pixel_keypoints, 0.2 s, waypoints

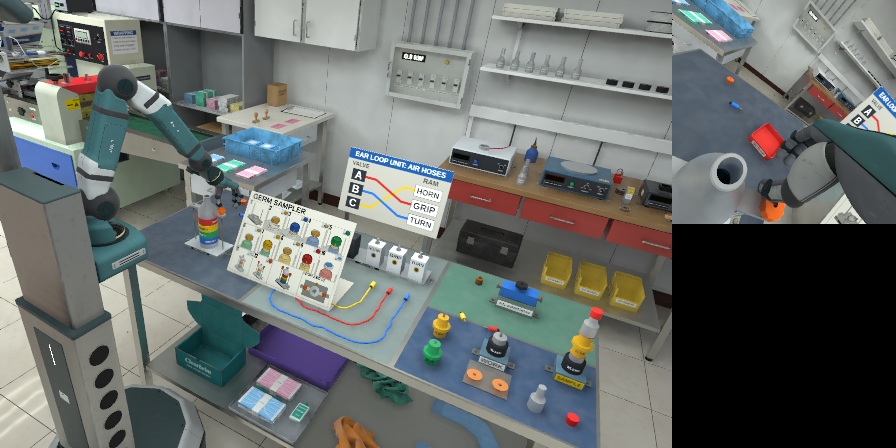R -402 -67 1664, -9 88 47, 68 -29 67, 38, tips 24 22 124, 24 75 126, 6 75 125. Base. Camera 1786, 9 -88 -47

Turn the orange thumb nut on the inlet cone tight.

R393428499388476501399471497t486505498m500501500 B500500499
